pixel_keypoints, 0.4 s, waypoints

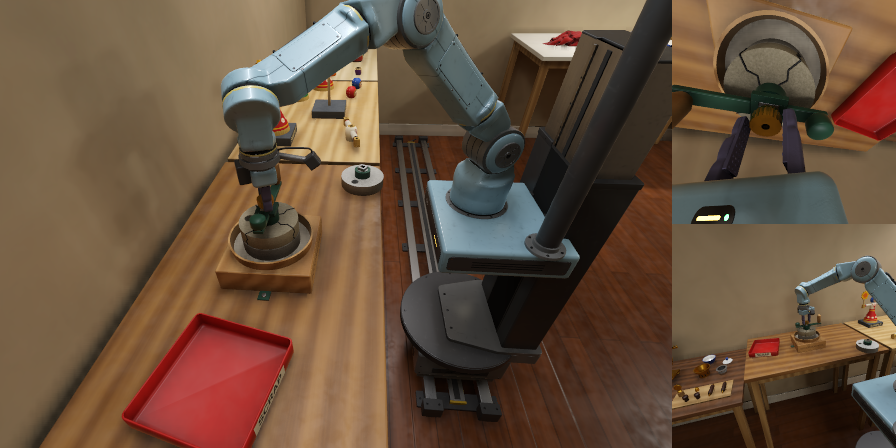R -131 -39 664, 1 77 64, 35 60 -72, 39. Base. Camera 557, -2 -77 -64

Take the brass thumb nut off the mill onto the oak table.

R411382502432457499412480506
